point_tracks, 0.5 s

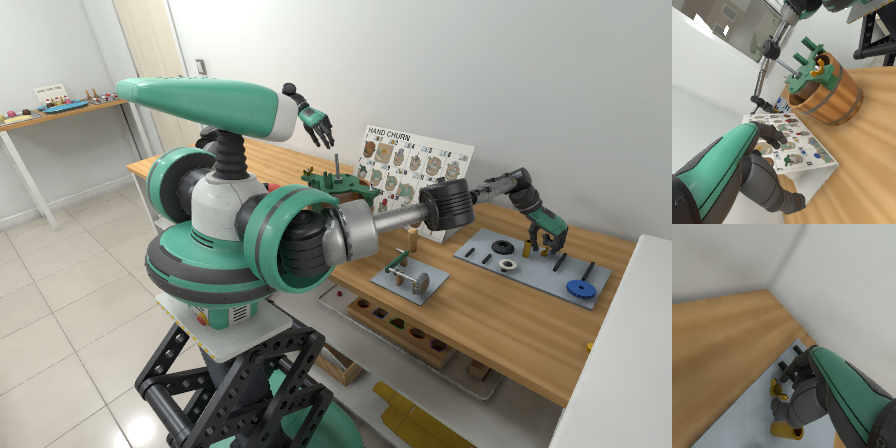R 574 67 1027, 8 85 52, 89 17 -43, 15, tips 15 26 124, 15 68 125, 6 43 74, -10 40 66, -22 39 59. L -45 -288 1344, 45 78 44, -48 -20 85, 76, tips 16 -1 124, 24 -93 126, 6 -92 125, -10 -40 66, -21 -39 60. Base. Camera 669, -9 -85 -52
0: (553.3, 209.3, 0.965)
1: (536.8, 246.1, 1.034)
2: (550.9, 248.6, 1.020)
3: (0.015, 0.026, 0.124)
4: (0.015, 0.068, 0.125)
5: (0.006, 0.043, 0.074)
6: (-0.010, 0.040, 0.066)
7: (-0.022, 0.039, 0.059)
10: (306.4, 112.7, 1.292)
11: (316.7, 142.7, 1.385)
12: (328.8, 143.2, 1.303)
13: (0.016, -0.001, 0.124)
14: (0.024, -0.093, 0.126)
15: (0.006, -0.092, 0.125)
16: (-0.010, -0.040, 0.066)
17: (-0.021, -0.039, 0.060)
base: (0.000, 0.000, 0.000)

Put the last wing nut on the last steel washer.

0: (552.1, 211.5, 0.970)
1: (537.3, 248.3, 1.038)
2: (549.2, 250.4, 1.025)
3: (0.015, 0.030, 0.124)
4: (0.015, 0.063, 0.125)
5: (0.006, 0.044, 0.074)
7: (-0.021, 0.039, 0.060)
10: (306.3, 112.7, 1.292)
11: (316.6, 142.7, 1.385)
12: (328.8, 143.2, 1.304)
13: (0.016, -0.001, 0.125)
15: (0.006, -0.093, 0.125)
